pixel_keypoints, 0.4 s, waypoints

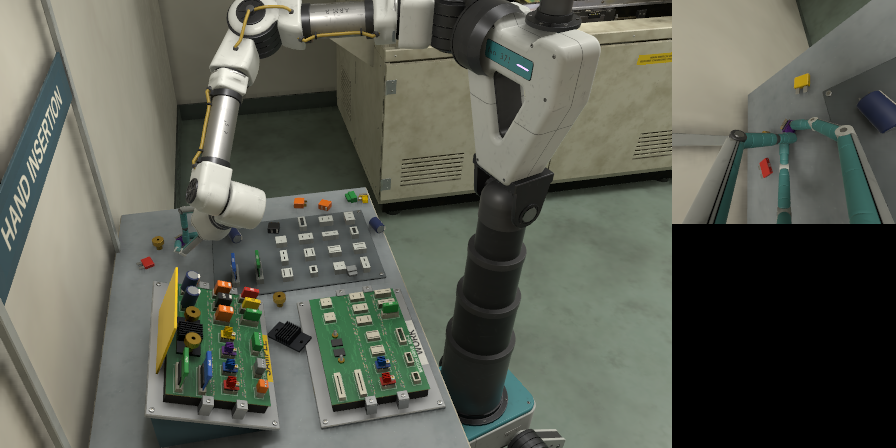R -345 26 1386, -58 21 79, 50 86 14, 21, tips 0 15 189, 16 9 199, -15 9 200. Base. Camera 892, -1 -79 -61

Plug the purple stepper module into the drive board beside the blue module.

R367504507340507507351534507t500500500i500500500m500500500
